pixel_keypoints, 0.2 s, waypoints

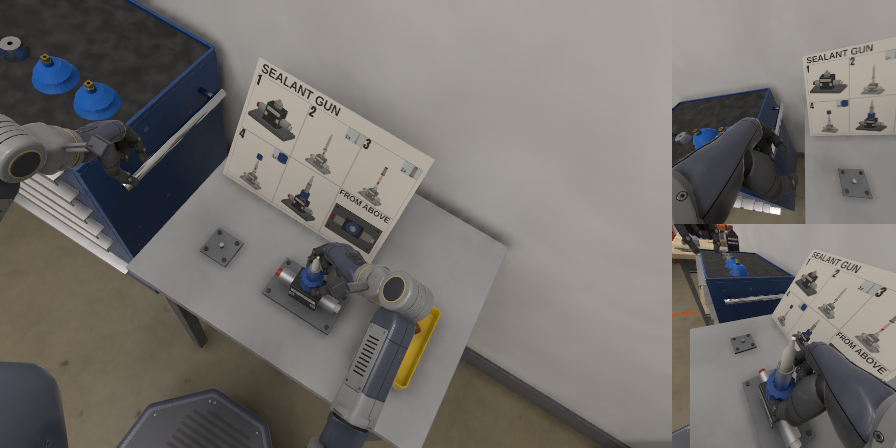R -45 105 887, -58 45 68, -21 -89 41, 25, tips 15 19 124, 14 73 125, 7 44 63, -10 41 57, -22 41 52. L -356 -101 802, 20 47 86, -10 88 -46, 21, tips 15 -22 124, 15 -73 125, 6 -43 74, -10 -40 66, -21 -39 59. Base. Camera 959, 15 -44 -88

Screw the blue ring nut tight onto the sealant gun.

R514558490476589504478568499t503526493i504475493m500501499r499501499l500500500 L257349500298431499305399502t500500500i500501500m500500500r500500500l501500499 B500500500
